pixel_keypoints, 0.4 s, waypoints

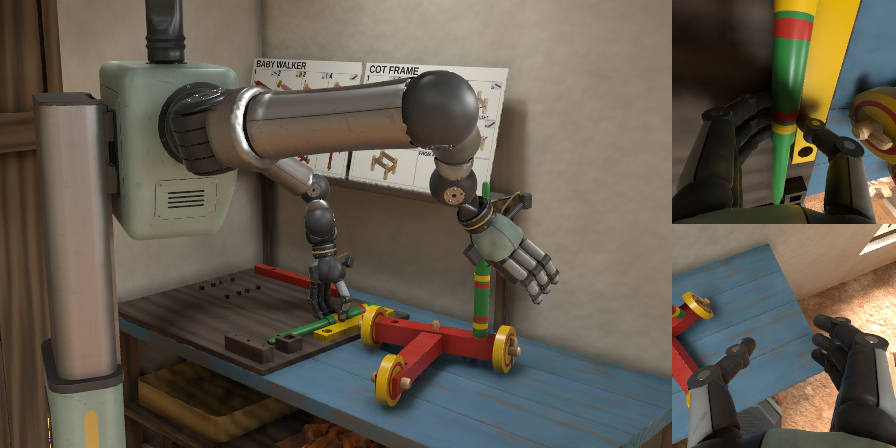R 328 99 1458, 60 70 40, 44 13 -89, 65, tips 0 -42 145, 23 41 147, 0 41 147, -23 41 147. L -3 222 2067, 16 98 8, 69 -5 -72, 24, tips 0 22 144, 23 -20 147, 0 -20 146, -23 -20 147. Base. Camera 731, 0 -97 -23

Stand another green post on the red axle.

R652512500672577502706591499t500499500i500500500m500500500r500500500 L490545497502617499494618494t500477490i500515495m500511496r500514495 B500500500
